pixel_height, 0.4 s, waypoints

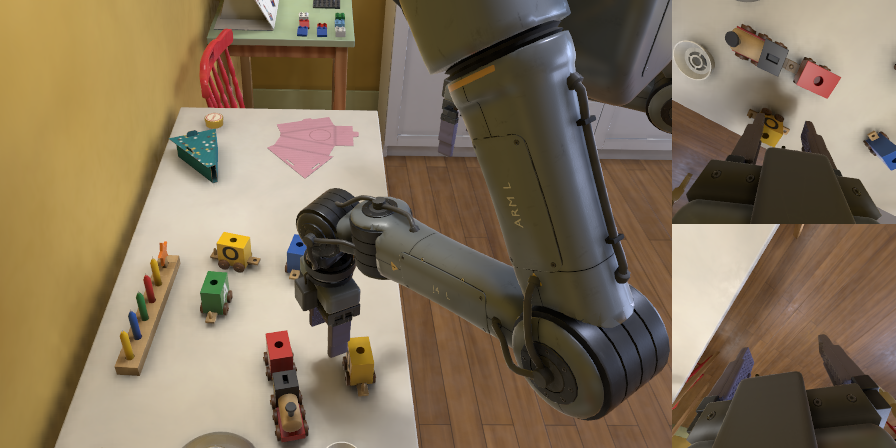R 257 635 1042, 0 100 0, 64 0 77, 94. L 6 706 608, 0 100 0, -44 0 90, 54. Base. Camera 800, 2 64 77, 100 -2 0

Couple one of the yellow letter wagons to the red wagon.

R459137165 L349333094500407500500 B500500500
